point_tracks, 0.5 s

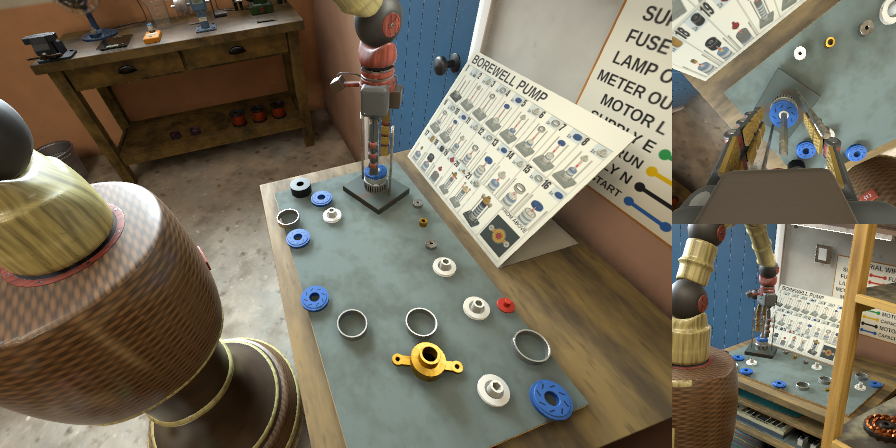R 94 -155 746, 8 69 72, -25 71 -65, 65. Base. Camera 555, -8 -69 -72
0: (376.2, 106.9, 0.660)
1: (378.6, 145.8, 0.774)
2: (372.5, 167.1, 0.718)
base: (0.000, 0.000, 0.000)

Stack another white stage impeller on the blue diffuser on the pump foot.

0: (379.1, 45.7, 0.569)
1: (381.7, 99.9, 0.683)
2: (373.9, 120.2, 0.628)
